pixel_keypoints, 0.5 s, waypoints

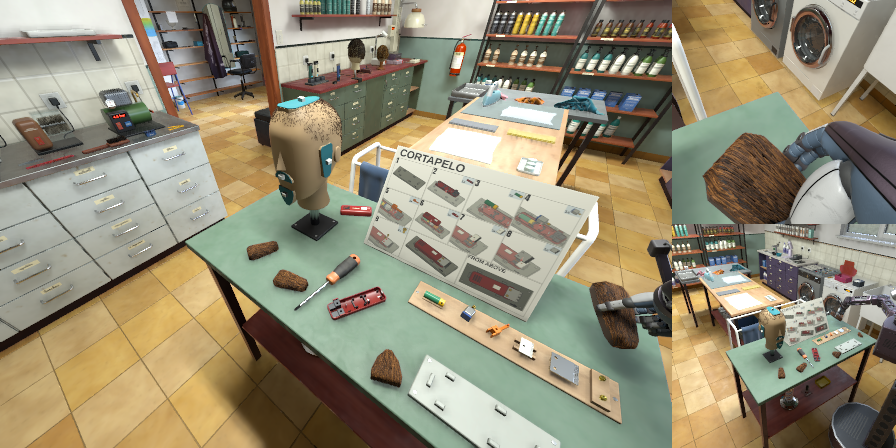R 555 172 496, -24 42 88, 95 28 13, 50, tips 13 8 104, 20 71 105, 6 69 105, -9 35 47, -18 35 43. Base. Head 21 40. Camera 1411, 0 -77 -64

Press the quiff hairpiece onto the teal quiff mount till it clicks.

R871622474769616491792633484t501528495i499485498m499486496r500500500l500500500
